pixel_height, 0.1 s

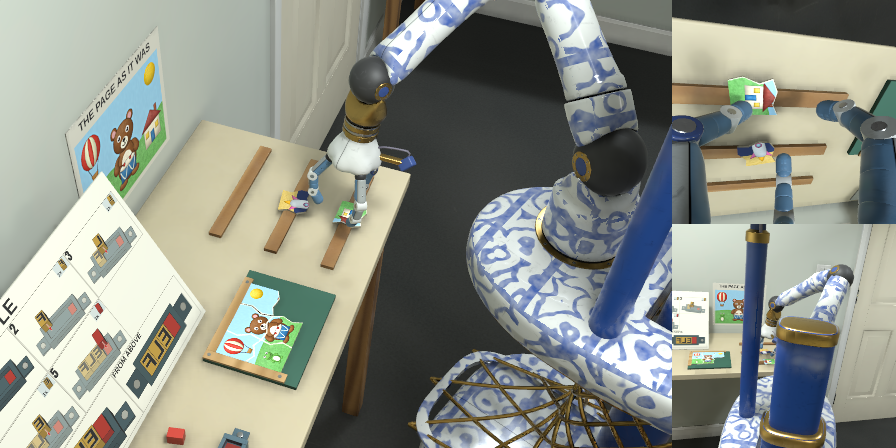R 72 1097 1103, -12 99 -11, -66 -17 -74, 71, tips 0 -43 146, 38 22 147, -38 21 147. Camera 1164, 4 72 69, 100 -5 0

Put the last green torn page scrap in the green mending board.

R352198057509504490499t500500500i500500500m500500500
